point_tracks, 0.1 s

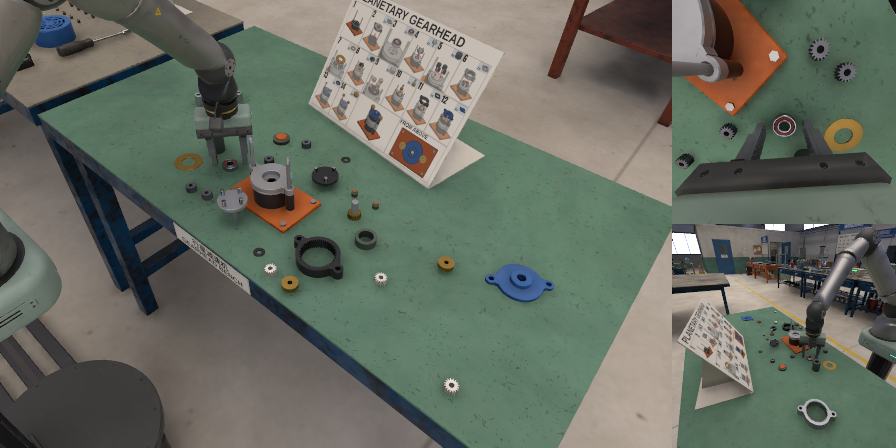R -231 -142 1074, -3 70 71, -99 10 -13, 52. Base. Camera 1509, 3 -71 -71
0: (221.1, 110.0, 0.989)
1: (245.5, 156.5, 1.079)
2: (211.8, 159.3, 1.069)
base: (0.000, 0.000, 0.000)

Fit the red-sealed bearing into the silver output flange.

0: (221.2, 111.1, 0.990)
1: (245.6, 157.4, 1.080)
2: (211.9, 160.2, 1.070)
